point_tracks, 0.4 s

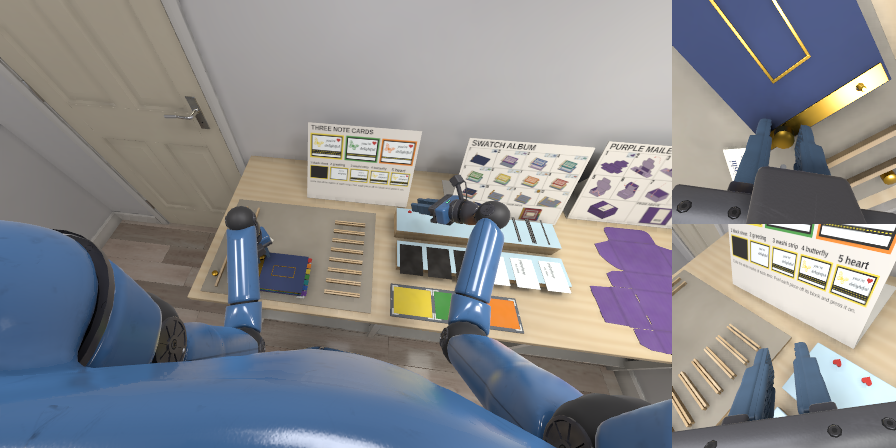R 267 -61 807, -57 -18 80, 76 -49 43, 22. L -256 110 859, 0 54 84, -81 50 -32, 26. Base. Head 11 57. Camera 843, 0 -54 -84
0: (452.5, 209.2, 0.711)
1: (413.4, 207.2, 0.798)
2: (421.5, 201.2, 0.816)
10: (250.9, 237.8, 0.758)
11: (254.8, 258.6, 0.851)
12: (266.8, 251.4, 0.866)
base: (0.000, 0.000, 0.000)
head: (0.199, 0.999)

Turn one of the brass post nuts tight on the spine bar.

0: (452.5, 209.2, 0.711)
1: (413.3, 207.1, 0.798)
2: (421.5, 201.2, 0.816)
10: (250.8, 238.0, 0.758)
11: (258.9, 261.3, 0.846)
12: (262.6, 249.2, 0.871)
head: (0.198, 0.999)
